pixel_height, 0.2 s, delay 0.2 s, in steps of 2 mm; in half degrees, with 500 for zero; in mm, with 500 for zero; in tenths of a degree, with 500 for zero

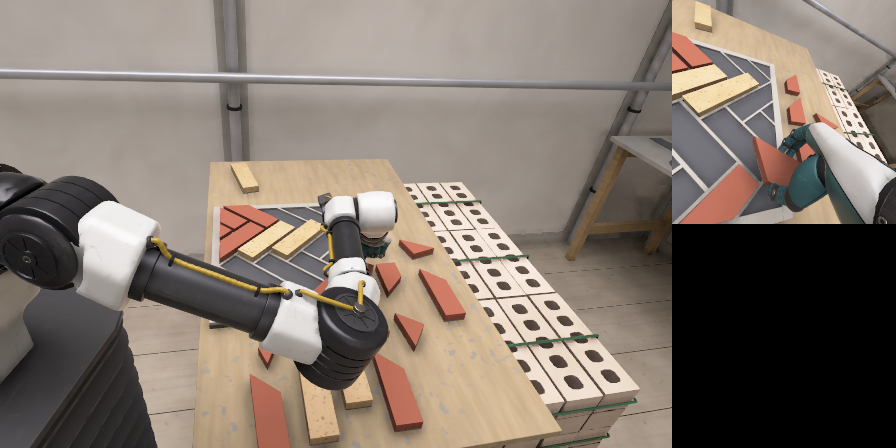R 94 634 764, -17 98 -7, 32 12 94, 44, tips 15 17 124, 23 76 125, 6 76 125, -10 43 56, -22 41 51. Base. Camera 1616, 5 57 82, 100 -8 0

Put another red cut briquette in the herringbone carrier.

R339264491498465500485t503535490i498482496m499483495r500500500l501499501 B500500500
